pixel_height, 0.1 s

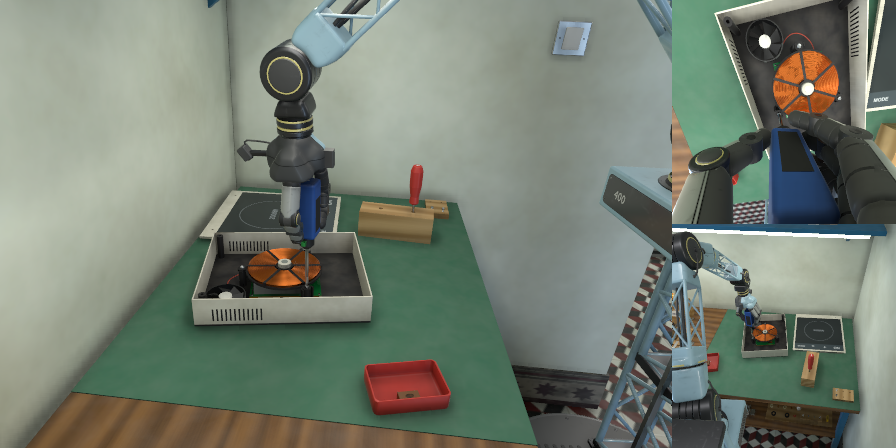R -50 372 774, 5 99 9, 20 -10 97, 36, tips 0 -27 175, 30 14 173, 0 32 178, -30 30 178. Base. Camera 557, 2 43 90, 100 -4 0

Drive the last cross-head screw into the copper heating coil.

R300227178500500500485t500525491i500499500m500479494r500480495 B500500500
